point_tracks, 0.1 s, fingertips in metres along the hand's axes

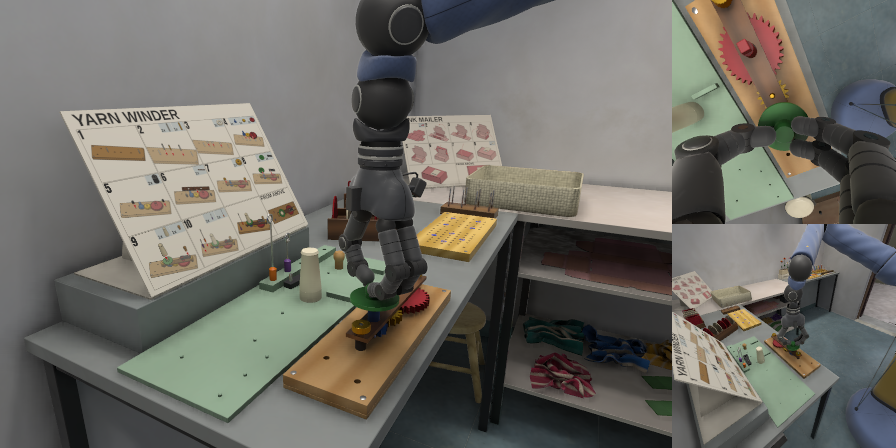R 57 93 647, -1 96 27, 53 23 -81, 16, tips 0 -21 159, 15 18 160, -15 18 161. Base. Camera 373, 0 -96 -29
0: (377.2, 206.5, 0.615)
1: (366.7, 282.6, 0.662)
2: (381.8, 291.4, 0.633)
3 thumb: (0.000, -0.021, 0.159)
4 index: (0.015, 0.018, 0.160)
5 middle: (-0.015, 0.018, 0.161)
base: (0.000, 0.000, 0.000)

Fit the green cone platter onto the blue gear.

0: (377.2, 208.4, 0.616)
1: (369.7, 286.0, 0.657)
2: (378.6, 291.2, 0.639)
3 thumb: (0.000, -0.015, 0.155)
4 index: (0.015, 0.013, 0.158)
5 middle: (-0.015, 0.012, 0.158)
